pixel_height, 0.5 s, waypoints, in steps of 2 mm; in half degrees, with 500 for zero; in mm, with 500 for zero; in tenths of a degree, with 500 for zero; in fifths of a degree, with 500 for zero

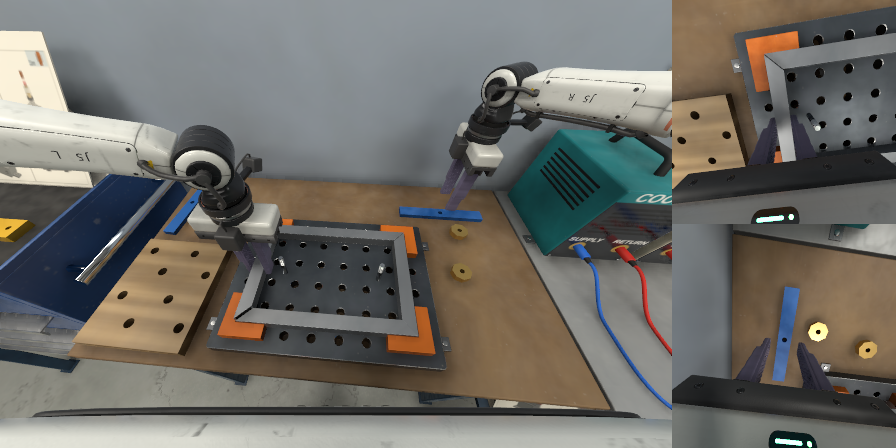R 292 398 424, 0 100 0, -9 0 -100, 50. L -159 416 235, 0 100 -1, 100 0 -8, 25. Base. Head 0 50. Camera 1317, 0 77 64, 100 0 0

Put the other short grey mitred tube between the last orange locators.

R448196460 L260267446500500499475 B500500500
